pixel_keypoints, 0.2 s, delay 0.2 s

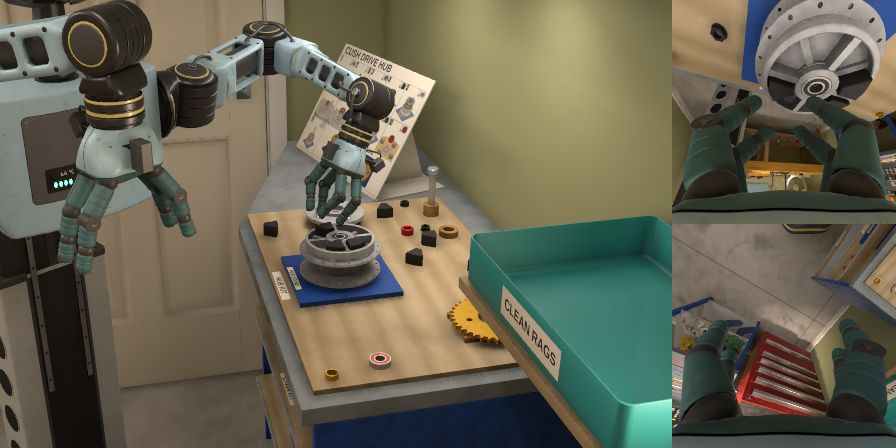R -228 15 969, 0 91 41, 72 -28 64, 112, tips 19 -66 131, 19 66 131, -19 66 131, -19 -66 131. L -21 -25 1627, -38 92 12, 57 34 -75, 45, tips 18 30 131, 19 -31 131, -19 -19 129, -19 19 129. Base. Camera 785, 0 -91 -41

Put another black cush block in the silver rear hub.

R283364500239547500343494500 L555386497552488497521469501t500509500i500492500m500481502r500519502 B500500500
